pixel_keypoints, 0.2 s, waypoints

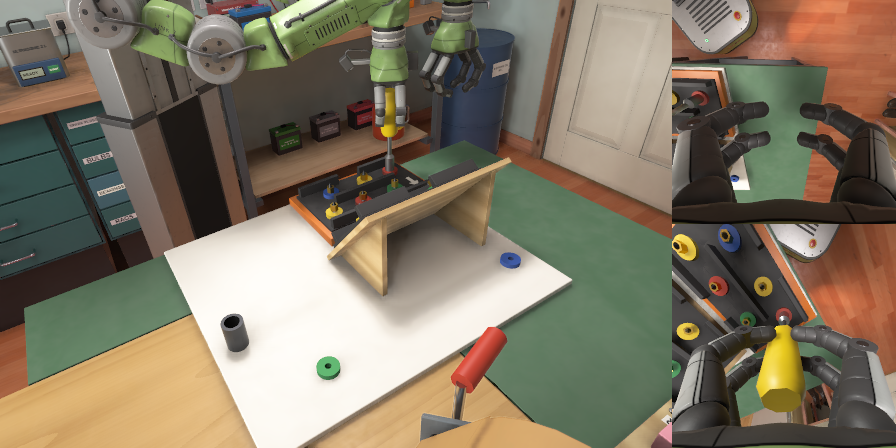R 106 -201 916, 8 81 58, 4 -59 81, 13, tips 19 -15 130, 18 15 131, -18 15 130, -18 -16 131. L 248 -282 994, 7 81 58, 86 -35 38, 30, tips 18 23 131, 18 -23 131, -18 -22 130, -18 23 131. Base. Camera 529, -7 -81 -59

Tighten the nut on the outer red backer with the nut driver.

R551256500548350510555346491t499510493i500482488m500482488r500520487 L618217499623300501603309499t500500500i500500501m500499501r500500501 B500500500
